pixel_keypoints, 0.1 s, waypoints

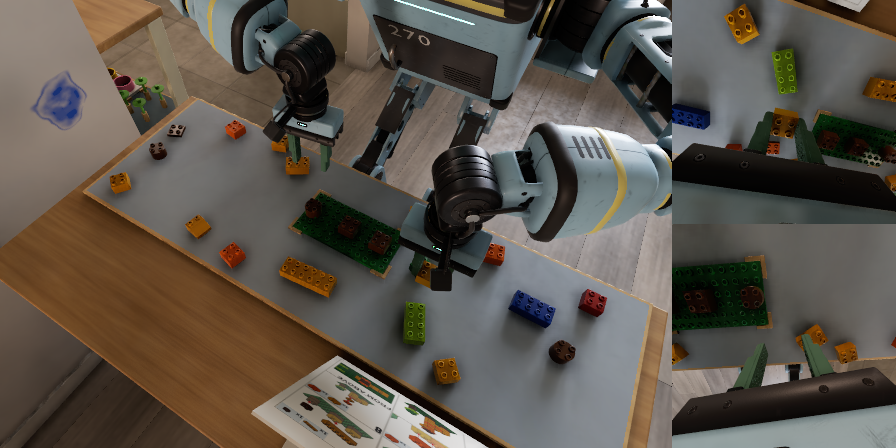R -48 -122 785, -1 57 82, -92 -32 21, 48. L 145 76 643, -1 57 82, -87 -41 27, 30. Base. Camera 660, 1 -57 -82

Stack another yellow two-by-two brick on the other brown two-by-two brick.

R450294552472377547440363545 L577452554559518539570525553 B500500500
